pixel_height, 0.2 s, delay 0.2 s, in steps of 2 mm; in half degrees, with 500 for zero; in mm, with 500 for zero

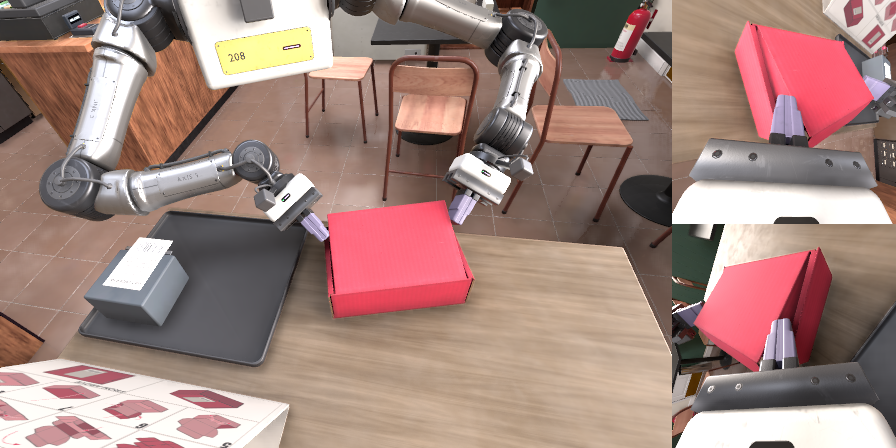R -65 462 419, 64 55 -55, -77 45 -44, 0. L 177 462 440, -54 54 -64, -83 -46 32, 0. Camera 1434, -6 72 69, 100 8 0

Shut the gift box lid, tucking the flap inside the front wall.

R320225505513500500500 L460208505513500502500
